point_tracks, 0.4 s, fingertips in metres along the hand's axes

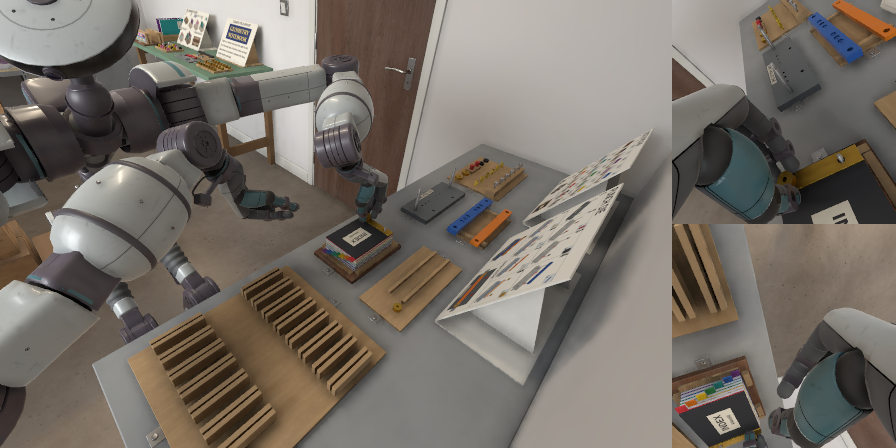R -111 -32 745, 90 19 39, -43 38 82, 4, tips 21 41 153, 24 76 154, 9 54 93. L 86 -30 871, -5 79 62, -67 43 -61, 12, tips 21 -40 153, 34 -73 155, 9 -72 154. Base. Camera 584, 6 -78 -62
0: (234.4, 197.9, 0.698)
1: (288.8, 206.9, 0.735)
2: (285.6, 211.2, 0.754)
3 thumb: (0.021, 0.041, 0.153)
4 index: (0.024, 0.076, 0.154)
5 middle: (0.009, 0.054, 0.093)
10: (372.0, 173.0, 0.797)
11: (362.9, 214.3, 0.861)
12: (370.0, 209.5, 0.880)
13 thumb: (0.021, -0.040, 0.153)
14 index: (0.034, -0.073, 0.155)
15 middle: (0.009, -0.072, 0.154)
base: (0.000, 0.000, 0.000)

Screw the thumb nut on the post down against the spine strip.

0: (234.5, 198.1, 0.698)
1: (288.9, 207.0, 0.735)
2: (285.7, 211.3, 0.755)
10: (372.2, 173.2, 0.797)
11: (363.7, 213.1, 0.866)
12: (369.6, 211.0, 0.876)
13 thumb: (0.022, -0.050, 0.151)
14 index: (0.033, -0.069, 0.154)
15 middle: (0.009, -0.069, 0.153)
